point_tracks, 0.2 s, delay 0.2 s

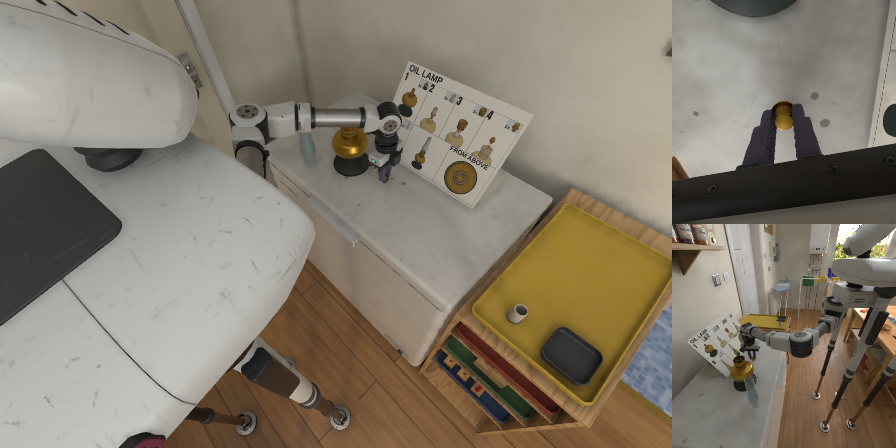R 160 -159 1035, 9 57 82, 69 -63 36, 19. Base. Camera 818, -9 -57 -82
0: (385.3, 146.3, 0.937)
1: (380.0, 177.8, 1.028)
2: (387.5, 171.0, 1.042)
base: (0.000, 0.000, 0.000)

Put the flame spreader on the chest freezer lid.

0: (384.9, 150.3, 0.950)
1: (380.4, 180.5, 1.042)
2: (386.7, 174.8, 1.054)
